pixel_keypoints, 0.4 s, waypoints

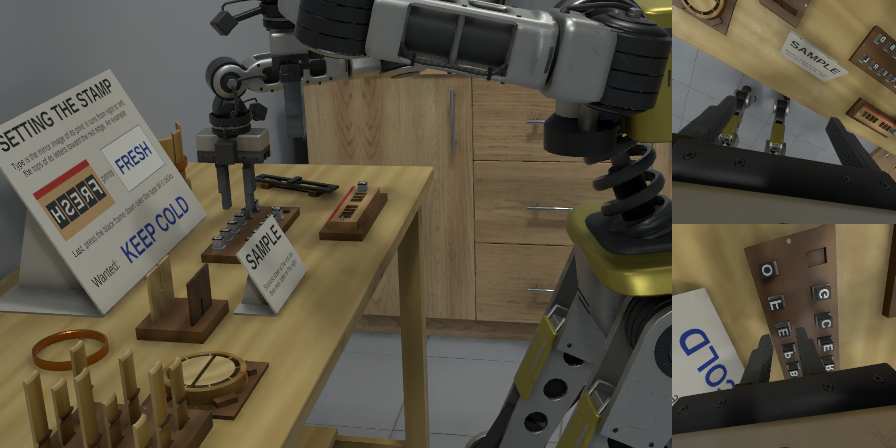R -162 -37 1859, 6 94 34, 97 3 -24, 29. L -55 -143 1483, 6 94 34, -5 -34 94, 110. Base. Camera 1427, -6 -94 -34

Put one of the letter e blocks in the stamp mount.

R397382505389484505417486504 B500500500
